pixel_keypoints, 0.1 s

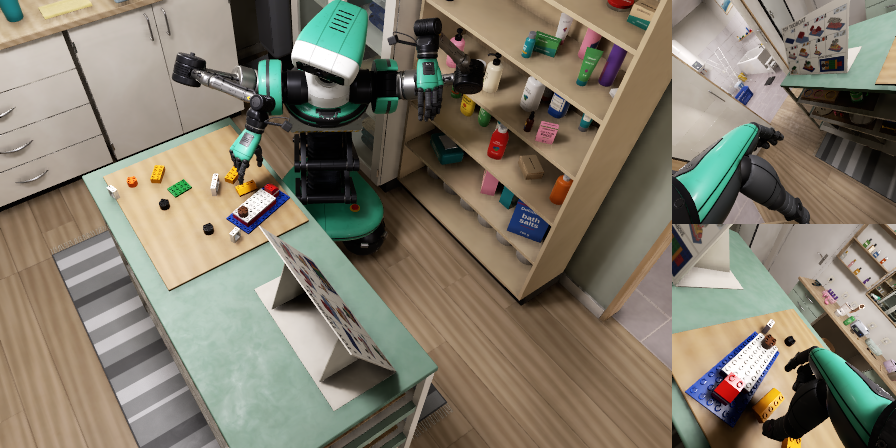R -267 -161 1812, -3 63 77, -54 64 -55, 53, tips 15 0 124, 15 93 125, 6 44 74, -10 40 66, -22 39 60. L 253 -361 1757, -1 64 77, -6 -77 63, 96, tips 15 12 123, 21 -106 124, 4 -106 125, -13 -107 122, -28 -104 102. Base. Camera 1412, 1 -63 -78

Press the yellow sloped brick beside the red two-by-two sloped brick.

R407379503418414499402428507t500500500i500500500m500500500r500500500l500500500 L587271500579303500585339500t500500500 B500500500
